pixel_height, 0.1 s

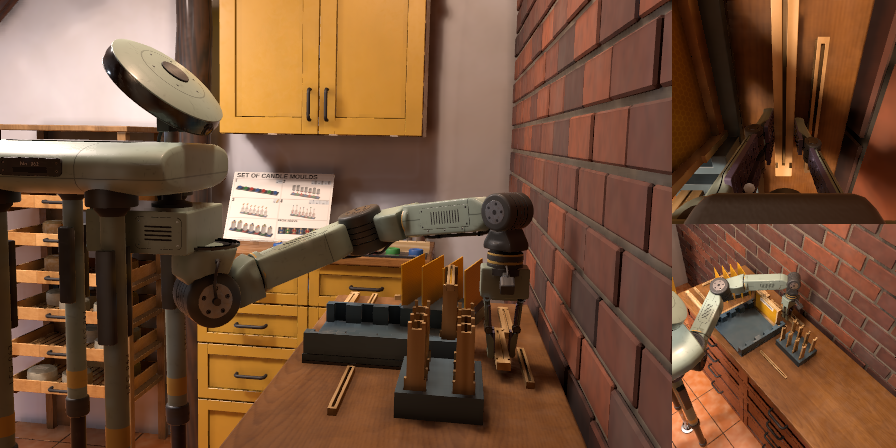R 306 370 1243, 0 100 0, 99 0 -17, 23. Base. Camera 411, 0 12 99, 100 -2 0

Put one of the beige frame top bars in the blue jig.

R501335061500500500477 B500500500
